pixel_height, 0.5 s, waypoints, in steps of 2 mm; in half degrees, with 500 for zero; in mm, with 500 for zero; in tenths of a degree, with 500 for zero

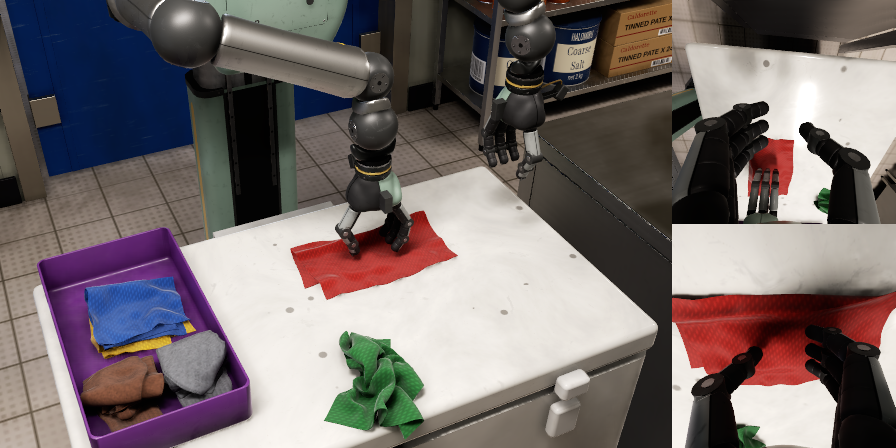R 61 897 1139, 2 100 2, 91 -3 41, 49, tips 0 -35 145, 23 33 147, 0 33 147, -23 33 146. L 304 788 1218, 1 100 0, 42 0 -91, 35, tips 0 27 145, 23 -26 146, 0 -26 147, -23 -26 147. Base. Camera 1780, 0 60 80, 100 0 0

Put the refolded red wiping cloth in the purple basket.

R371247435500500500501t500500500i500500500m500500500r500500500 L512162496500500500501t500500500i500500500m500500500r500500500 B500500500
